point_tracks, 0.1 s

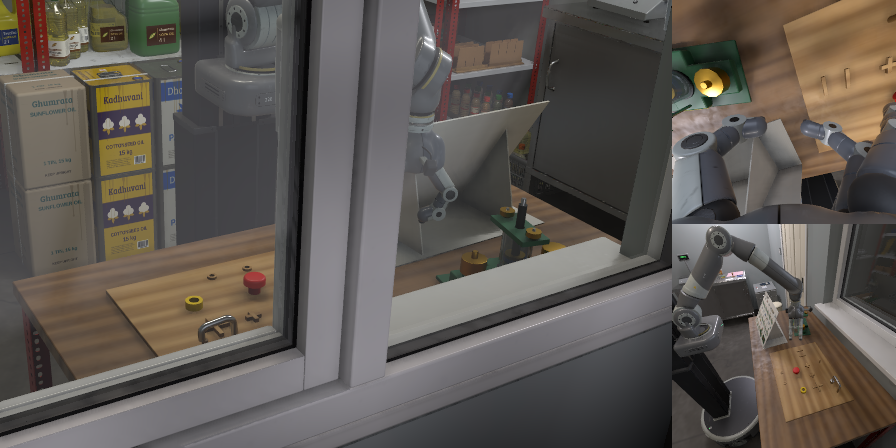R 124 -7 1634, -6 90 42, -98 2 -19, 41, tips 0 -33 158, 30 124 157, 0 31 160, -30 120 161. Base. Camera 1641, 6 -90 -43
0: (411.3, 156.3, 1.583)
1: (421.2, 218.8, 1.640)
2: (388.2, 219.6, 1.628)
3: (0.000, -0.033, 0.158)
4: (0.030, 0.124, 0.157)
5: (0.000, 0.031, 0.160)
6: (-0.030, 0.120, 0.161)
base: (0.000, 0.000, 0.000)

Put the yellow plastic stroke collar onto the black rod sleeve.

0: (384.3, 163.6, 1.572)
1: (394.6, 226.5, 1.628)
2: (361.3, 227.0, 1.616)
4: (0.030, 0.123, 0.158)
6: (-0.030, 0.124, 0.157)
